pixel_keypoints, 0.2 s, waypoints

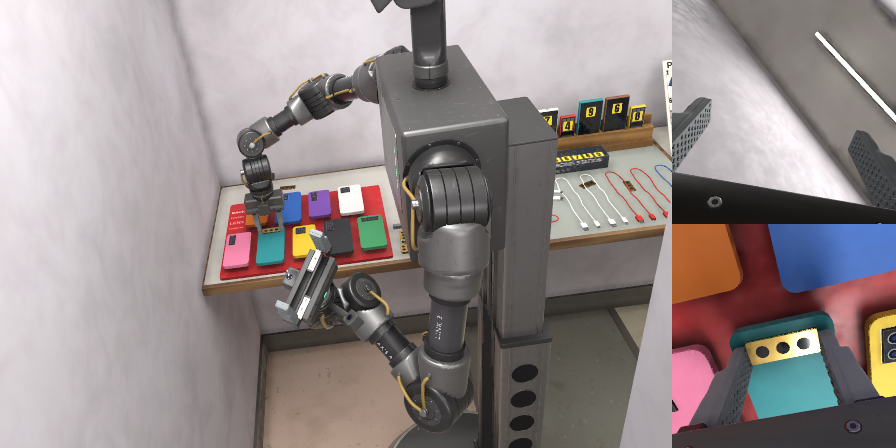R -197 13 1921, 13 81 57, 99 -13 -3, 54. L -53 71 962, -13 -35 -93, 40 -87 28, 110. Base. Camera 1972, -13 -81 -57

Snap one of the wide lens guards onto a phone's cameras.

R427457502424508502445504502 L477598500
